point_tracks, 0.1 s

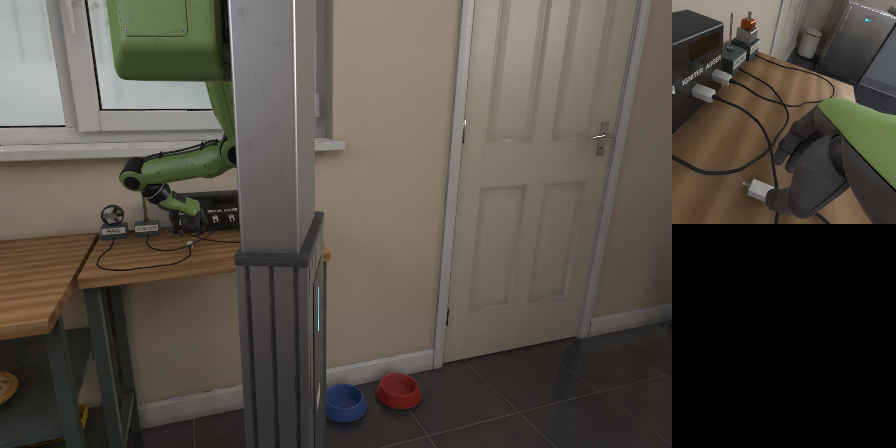R -416 21 1260, -7 84 54, 96 -8 26, 25, tips 15 27 125, 24 67 125, 6 67 126, -10 40 66. Base. Camera 1195, 1 -96 -28
0: (183.1, 193.5, 1.195)
1: (179.4, 231.1, 1.254)
2: (196.3, 229.7, 1.266)
3: (0.015, 0.027, 0.125)
4: (0.024, 0.067, 0.125)
5: (0.006, 0.067, 0.126)
6: (-0.010, 0.040, 0.066)
base: (0.000, 0.000, 0.000)

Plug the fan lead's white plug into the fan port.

0: (182.7, 196.3, 1.212)
1: (179.5, 233.7, 1.271)
2: (196.1, 232.1, 1.283)
4: (0.024, 0.068, 0.126)
6: (-0.010, 0.040, 0.065)
